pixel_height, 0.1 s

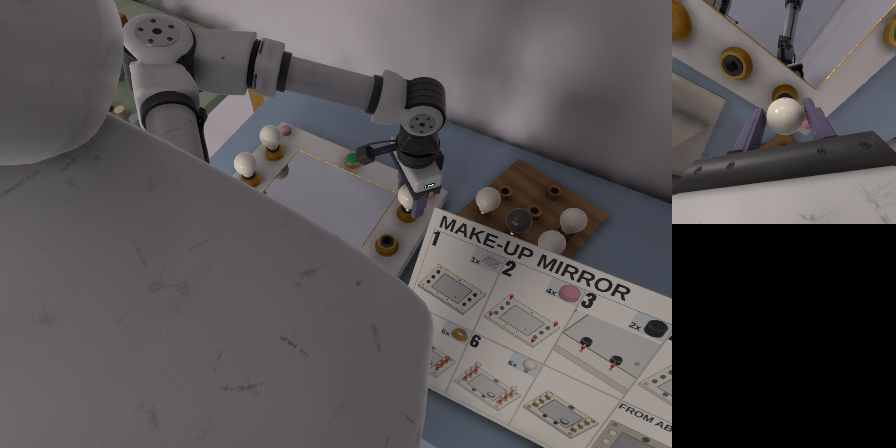R 97 701 515, 0 100 1, -31 -1 95, 53. Base. Camera 787, -5 83 55, 100 6 0

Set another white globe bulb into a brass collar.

R410197086500464500505 B500500500
